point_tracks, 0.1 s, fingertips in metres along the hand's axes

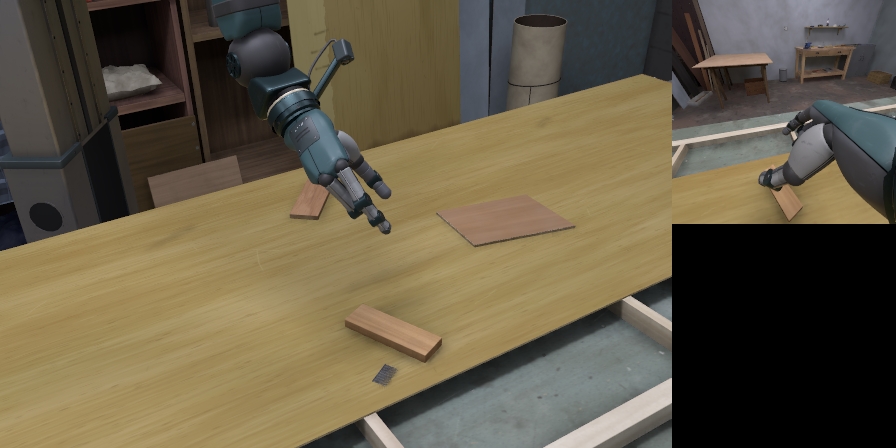R 53 -21 785, 69 65 31, -7 49 -87, 46, tips 16 5 124, 16 88 126, 6 44 74. Camera 602, -4 -86 -51
0: (307.1, 134.1, 0.748)
1: (380.5, 192.5, 0.813)
2: (379.8, 218.9, 0.756)
3 thumb: (0.016, 0.005, 0.124)
4 index: (0.016, 0.088, 0.126)
5 middle: (0.006, 0.044, 0.074)

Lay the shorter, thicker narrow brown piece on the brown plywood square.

0: (311.8, 145.6, 0.735)
1: (388.8, 204.2, 0.794)
2: (387.0, 228.6, 0.747)
3 thumb: (0.016, 0.009, 0.124)
4 index: (0.016, 0.083, 0.126)
5 middle: (0.006, 0.044, 0.073)
